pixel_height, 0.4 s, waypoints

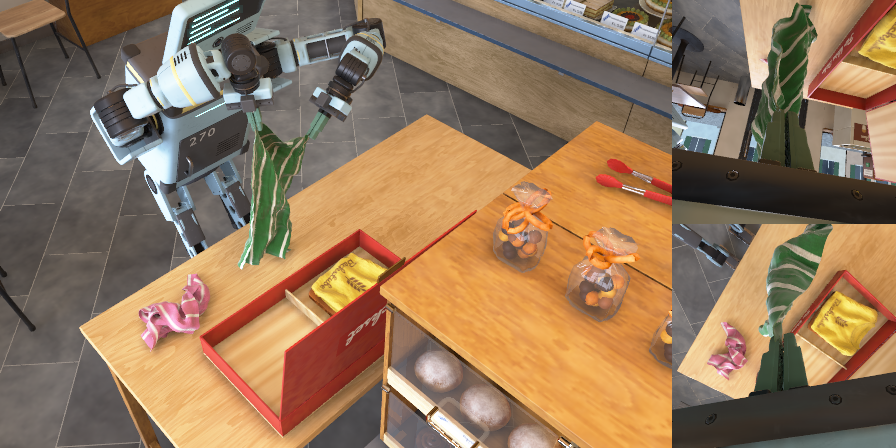R -216 943 1338, 9 99 10, 99 -9 4, 2. L -89 1089 1496, -54 67 -51, 68 0 -73, 2. Base. Camera 1433, -1 69 72, 100 2 0

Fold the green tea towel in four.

R254127482505524499503 L317124369511500489503 B500500500
